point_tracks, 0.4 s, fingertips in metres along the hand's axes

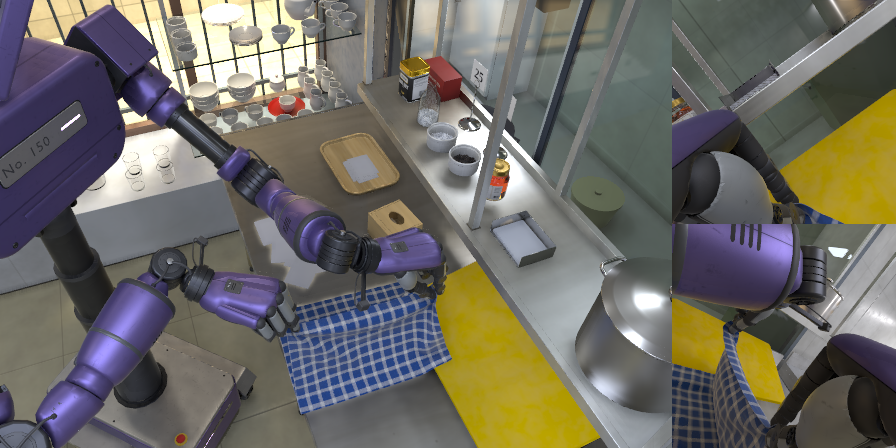R -119 258 1430, 46 66 60, 86 -16 -48, 0, tips 26 70 218, 29 93 220, 11 79 110, -18 75 98, -39 73 89. L 266 173 1507, 43 55 71, -86 50 13, 0, tips 27 -65 219, 29 -88 219, 11 -79 110, -18 -75 98, -39 -73 89. Camera 1476, -1 -69 -73
0: (262.7, 297.5, 1.358)
1: (284.7, 325.3, 1.435)
2: (291.2, 324.8, 1.425)
3 thumb: (0.026, 0.070, 0.218)
4 index: (0.029, 0.093, 0.220)
5 middle: (0.011, 0.079, 0.110)
6 ring: (-0.018, 0.075, 0.098)
7 little: (-0.039, 0.073, 0.089)
10: (420.3, 265.3, 1.421)
11: (431.5, 289.5, 1.509)
12: (438.1, 285.9, 1.506)
13 thumb: (0.027, -0.065, 0.219)
14 index: (0.029, -0.088, 0.219)
15 middle: (0.011, -0.079, 0.110)
16 ring: (-0.018, -0.075, 0.098)
17 little: (-0.039, -0.073, 0.089)

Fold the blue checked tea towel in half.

0: (261.9, 302.9, 1.287)
1: (287.5, 329.8, 1.365)
2: (294.3, 328.5, 1.355)
3 thumb: (0.028, 0.084, 0.214)
4 index: (0.031, 0.079, 0.215)
7 little: (-0.038, 0.073, 0.089)
10: (425.0, 266.9, 1.356)
11: (440.4, 291.5, 1.439)
12: (447.3, 287.6, 1.435)
13 thumb: (0.027, -0.081, 0.214)
14 index: (0.031, -0.076, 0.215)
17 little: (-0.038, -0.073, 0.089)
